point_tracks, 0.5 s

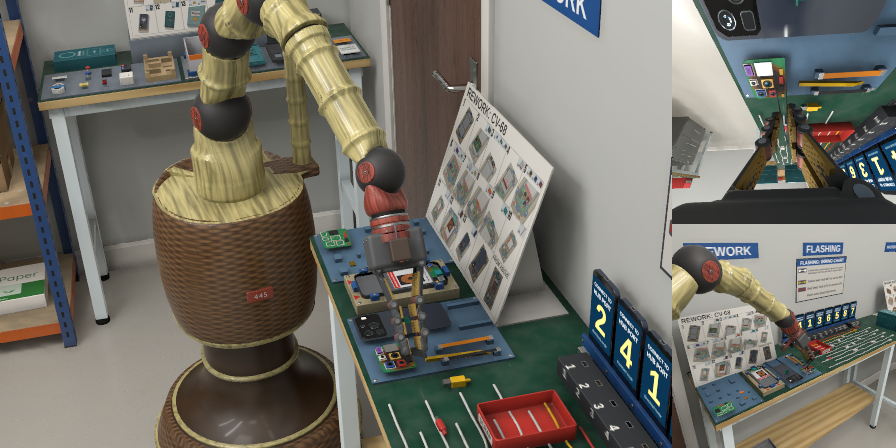R 122 188 1563, 18 98 -10, 98 -16 14, 12. Base. Camera 1782, -7 -88 -48
0: (397.3, 266.7, 1.575)
1: (401.5, 342.5, 1.561)
2: (420.9, 338.9, 1.565)
base: (0.000, 0.000, 0.000)

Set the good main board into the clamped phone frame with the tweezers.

0: (398.0, 240.2, 1.619)
1: (399.5, 312.9, 1.627)
2: (418.1, 309.5, 1.631)
